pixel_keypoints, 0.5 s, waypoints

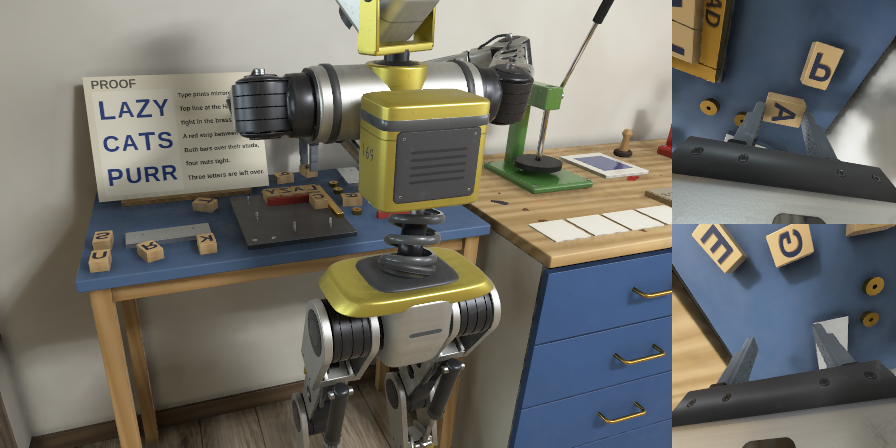R 140 -175 1414, -1 91 40, -97 9 -23, 74. L -75 -166 1446, -2 91 41, -47 -37 80, 49. Base. Camera 490, 1 -91 -41

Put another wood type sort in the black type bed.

R553336500 L470339424466404425474413427 B500500500
